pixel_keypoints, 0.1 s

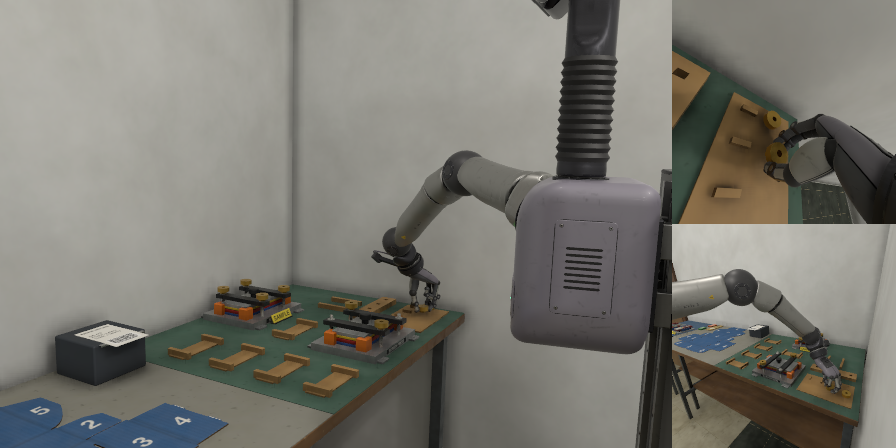R 217 209 1529, -2 99 14, 85 -6 52, 22, tips 13 22 104, 20 56 105, 6 56 105, -8 34 48. Base. Camera 1307, 2 -99 -15

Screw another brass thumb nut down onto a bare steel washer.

R574539474568613476575610474t502514496i499492498m500492497r500500500 B500500500
